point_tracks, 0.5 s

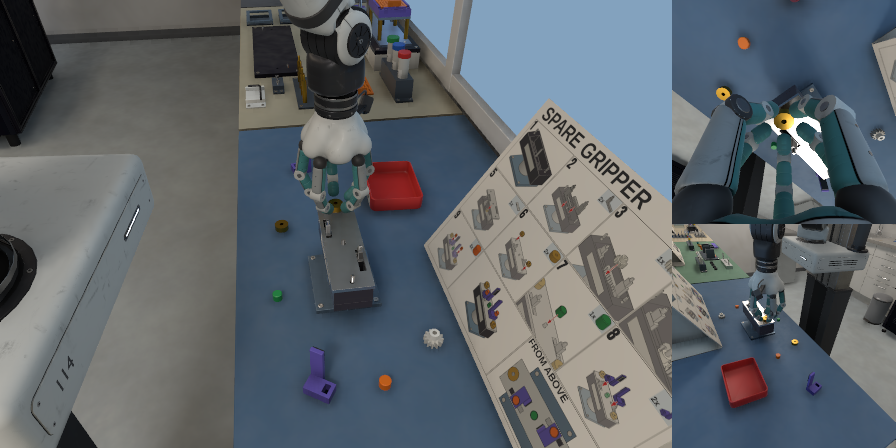R -1 -42 734, 0 77 64, 13 64 -76, 30, tips 0 -23 147, 22 -7 146, 14 19 147, -14 19 146, -22 -7 146. Camera 548, 0 -77 -64
0: (334.8, 128.1, 0.657)
1: (332.5, 187.2, 0.753)
2: (336.6, 206.1, 0.715)
3: (0.000, -0.023, 0.147)
4: (0.022, -0.007, 0.146)
5: (0.014, 0.019, 0.147)
6: (-0.014, 0.019, 0.146)
7: (-0.022, -0.007, 0.146)

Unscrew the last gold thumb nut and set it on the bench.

0: (334.1, 133.7, 0.662)
1: (342.6, 192.9, 0.756)
2: (325.8, 209.0, 0.723)
5: (0.013, 0.018, 0.146)
6: (-0.013, 0.018, 0.147)
